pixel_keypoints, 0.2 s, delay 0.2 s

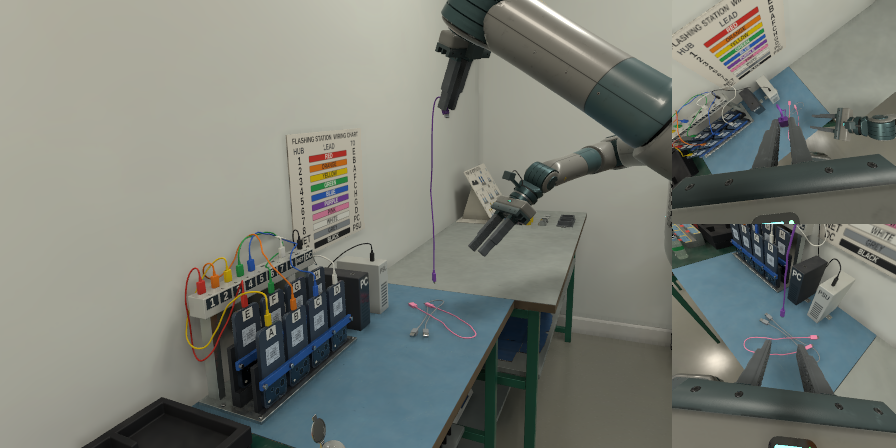R 393 67 1354, -66 75 1, -21 -19 96, 46. L 270 -290 1191, -17 82 55, 86 -15 49, 16. Base. Camera 566, -5 -98 -21

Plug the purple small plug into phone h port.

R669486500 L625290512613361508607361515 B500500500
